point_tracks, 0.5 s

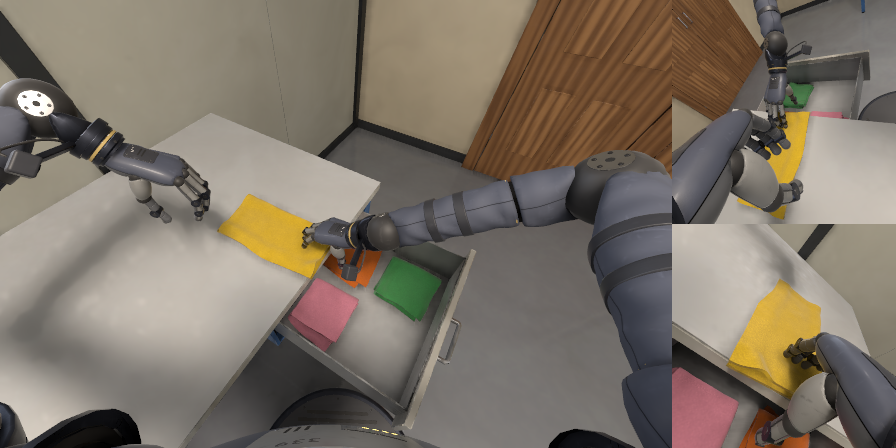R -31 77 686, -15 54 83, -85 -50 17, 93, tips 15 -7 124, 21 101 125, 4 101 125, -13 100 122, -28 100 104. L -282 -17 496, 3 72 70, -99 14 -10, 40, tips 15 -19 124, 21 -74 125, 4 -75 125, -13 -75 122, -28 -77 109. Base. Head 2 52. Camera 1398, 0 -62 -79
0: (329.2, 228.9, 0.587)
1: (341.9, 265.1, 0.677)
2: (304.2, 242.0, 0.696)
3: (0.015, -0.007, 0.124)
4: (0.021, 0.101, 0.125)
5: (0.004, 0.101, 0.125)
6: (-0.013, 0.100, 0.122)
7: (-0.028, 0.100, 0.104)
10: (147.1, 155.4, 0.413)
11: (163.5, 216.0, 0.493)
12: (197.8, 211.6, 0.499)
13: (0.015, -0.019, 0.124)
14: (0.021, -0.074, 0.125)
15: (0.004, -0.075, 0.125)
16: (-0.013, -0.075, 0.122)
17: (-0.028, -0.077, 0.109)
base: (0.000, 0.000, 0.000)
head: (0.035, 0.906)

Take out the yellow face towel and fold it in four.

0: (343.1, 235.8, 0.576)
1: (354.0, 271.6, 0.666)
2: (316.0, 248.4, 0.685)
3: (0.015, -0.006, 0.124)
4: (0.021, 0.099, 0.125)
5: (0.005, 0.100, 0.125)
7: (-0.028, 0.101, 0.105)
10: (147.1, 155.3, 0.413)
11: (163.5, 215.9, 0.494)
12: (197.8, 211.5, 0.499)
13: (0.015, -0.020, 0.124)
14: (0.021, -0.075, 0.125)
